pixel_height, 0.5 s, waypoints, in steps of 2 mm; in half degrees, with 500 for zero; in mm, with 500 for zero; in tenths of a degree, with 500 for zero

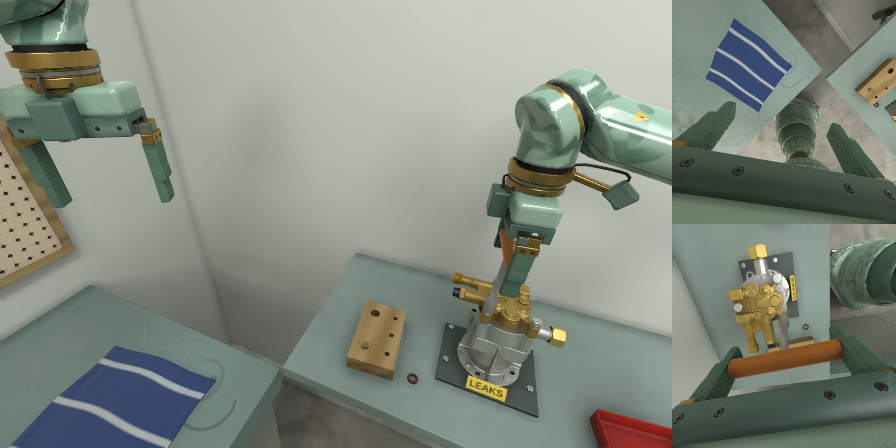R 247 293 356, 0 100 -1, -34 -1 -94, 104. L -269 173 340, 0 100 0, 99 0 11, 110. Base. Camera 1412, 0 54 84, 100 0 0

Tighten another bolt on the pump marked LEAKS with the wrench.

R529258567501472500490 L112192620
